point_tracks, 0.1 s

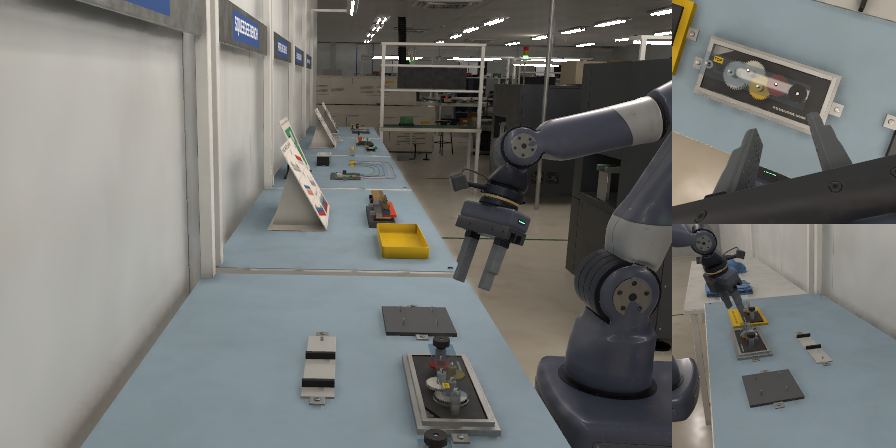R 223 88 1108, -33 94 -3, -56 -18 81, 46. Camera 481, 2 -98 -21
0: (496.3, 207.7, 1.111)
1: (487.2, 282.1, 1.081)
2: (457.7, 272.3, 1.134)

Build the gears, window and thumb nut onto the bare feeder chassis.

0: (501.5, 205.1, 1.113)
1: (490.6, 278.6, 1.080)
2: (460.9, 268.9, 1.134)
